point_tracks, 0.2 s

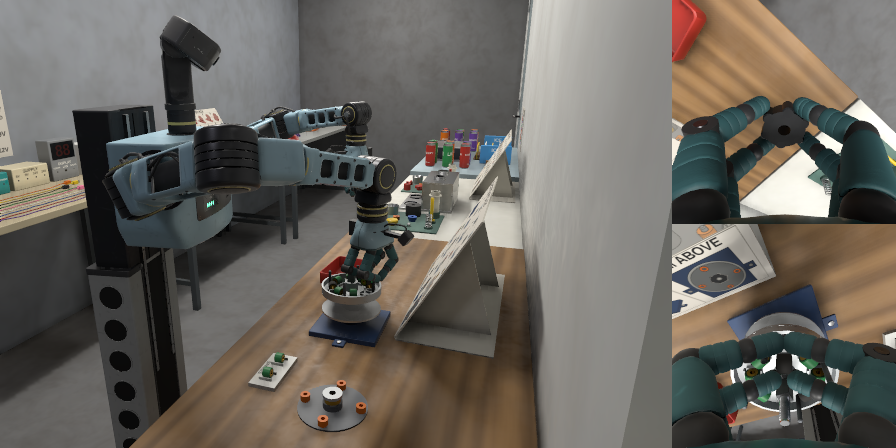R 70 118 984, 1 96 29, -66 23 -72, 0, tips 19 -7 108, 19 7 108, -19 10 110, -19 -10 109. L 58 -100 1455, 0 96 29, -34 -28 90, 18, tips 18 15 129, 19 -20 131, -19 -14 129, -19 20 131. Base. Camera 517, 0 -96 -30
0: (371.1, 224.7, 0.949)
1: (373.2, 280.4, 0.992)
2: (367.1, 283.5, 0.977)
3: (0.019, -0.007, 0.108)
4: (0.019, 0.007, 0.108)
5: (-0.019, 0.010, 0.110)
6: (-0.019, -0.010, 0.109)
10: (355.0, 148.4, 1.420)
11: (352.1, 187.7, 1.472)
12: (357.0, 190.4, 1.437)
13: (0.018, 0.015, 0.129)
14: (0.019, -0.020, 0.131)
15: (-0.019, -0.014, 0.129)
16: (-0.019, 0.020, 0.131)
base: (0.000, 0.000, 0.000)

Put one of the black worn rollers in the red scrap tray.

0: (369.2, 195.1, 0.962)
1: (371.2, 251.4, 1.004)
2: (365.3, 254.1, 0.990)
3: (0.019, -0.006, 0.107)
4: (0.019, 0.006, 0.107)
5: (-0.019, 0.007, 0.107)
6: (-0.019, -0.006, 0.107)
10: (354.9, 148.3, 1.420)
11: (352.9, 188.1, 1.465)
12: (355.9, 189.8, 1.444)
13: (0.018, 0.014, 0.128)
14: (0.020, -0.013, 0.129)
15: (-0.018, -0.013, 0.128)
16: (-0.018, 0.012, 0.128)
